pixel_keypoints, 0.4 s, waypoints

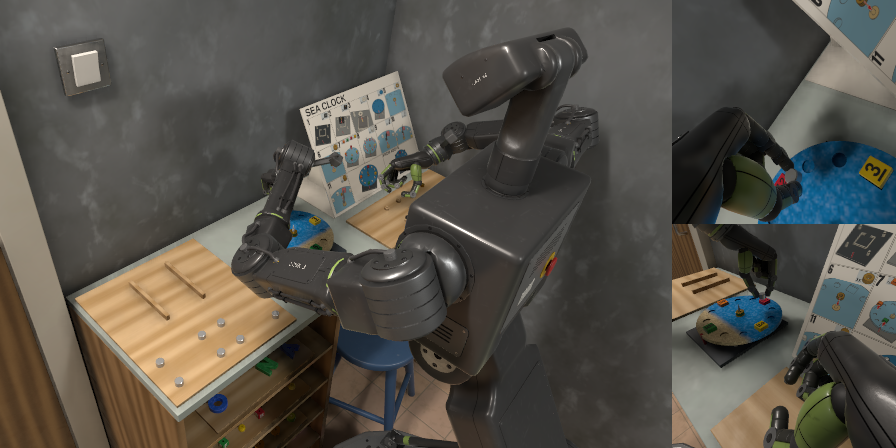R 153 -71 1379, -30 95 -2, -95 -30 10, 13, tips 17 27 107, 17 67 108, 6 43 74, -10 40 66, -21 39 60. L -127 -46 1324, -9 79 60, 38 58 -72, 4, tips 15 -33 124, 16 -58 126, 6 -45 62, -10 -42 56, -22 -42 51. Base. Camera 864, 9 -79 -61

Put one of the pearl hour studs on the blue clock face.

R571392499566461499551454499t500500500i501500500m499500500r500500500l500500500 L450415522450478524448472519t501487496i502512495m500500500r500500500l500500500 B500500500
